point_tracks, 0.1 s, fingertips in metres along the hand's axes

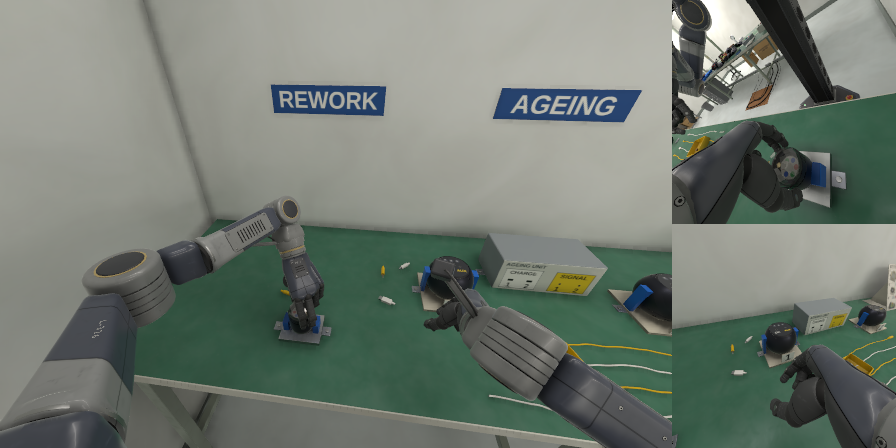R 193 178 510, -35 48 80, 75 -37 55, 15, tips 15 26 124, 15 68 125, 6 43 74, -10 40 66, -21 39 60. L -85 206 633, 0 83 56, -47 -49 74, 62, tips 15 -8 124, 24 -85 125, 7 -85 126, -10 -40 64, -22 -40 57. Base. Camera 1375, 0 -83 -56
0: (485.9, 300.2, 0.413)
1: (430.6, 321.0, 0.500)
2: (440.4, 311.0, 0.519)
3 thumb: (0.015, 0.026, 0.124)
4 index: (0.015, 0.068, 0.125)
5 middle: (0.006, 0.043, 0.074)
6 ring: (-0.010, 0.040, 0.066)
7 little: (-0.021, 0.039, 0.060)
10: (295.0, 272.9, 0.566)
11: (293.2, 297.5, 0.663)
12: (305.9, 322.8, 0.602)
13 thumb: (0.015, -0.008, 0.124)
14 index: (0.024, -0.085, 0.125)
15 middle: (0.007, -0.085, 0.126)
16 ring: (-0.010, -0.040, 0.064)
17 little: (-0.022, -0.040, 0.057)
base: (0.000, 0.000, 0.000)

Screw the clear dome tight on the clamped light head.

0: (486.0, 300.4, 0.413)
1: (430.6, 321.1, 0.500)
2: (440.4, 311.1, 0.519)
3 thumb: (0.016, 0.025, 0.124)
4 index: (0.016, 0.068, 0.125)
5 middle: (0.006, 0.043, 0.075)
10: (295.2, 273.1, 0.566)
11: (289.0, 300.1, 0.657)
12: (310.6, 320.2, 0.608)
15 middle: (0.007, -0.085, 0.125)
16 ring: (-0.010, -0.040, 0.066)
17 little: (-0.021, -0.040, 0.058)
